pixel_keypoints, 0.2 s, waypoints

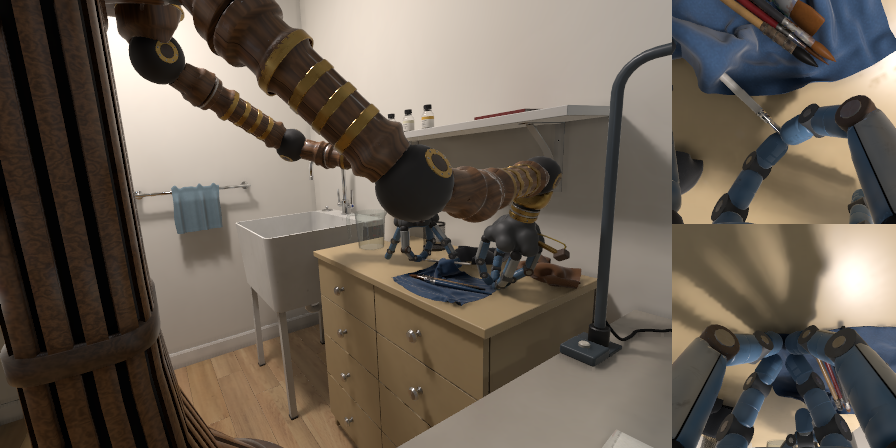R 410 143 862, -10 88 47, -96 -21 19, 12, tips 0 -16 178, 15 0 179, 0 16 179, -16 0 179. L 257 111 1028, 14 98 10, -76 17 -63, 0, tips 0 9 163, 121 -1 175, 0 -9 162, -131 0 170. Base. Camera 494, -7 -98 -18

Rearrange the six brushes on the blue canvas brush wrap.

R675523500666586499650581501t500495503i501500500m500500500r500500500 L577494513580552512584550512t500497498i500500500m500504497r498500499 B500500500
